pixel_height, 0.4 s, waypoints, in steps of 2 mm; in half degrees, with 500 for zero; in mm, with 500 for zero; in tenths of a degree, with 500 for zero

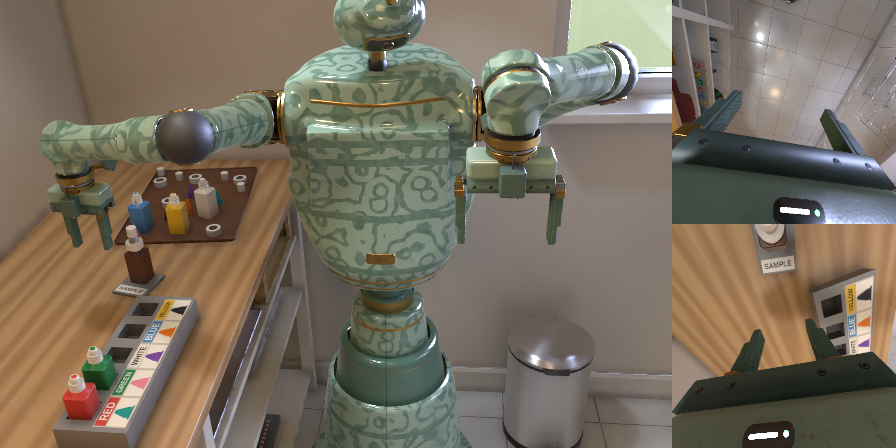R -526 691 1214, 0 100 -1, 96 0 -26, 58. L 202 506 849, 0 100 0, 99 0 -12, 110. Base. Camera 1746, -3 49 87, 100 6 0

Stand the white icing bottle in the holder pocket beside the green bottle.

R100206528500509500500 L505232620 B500500500
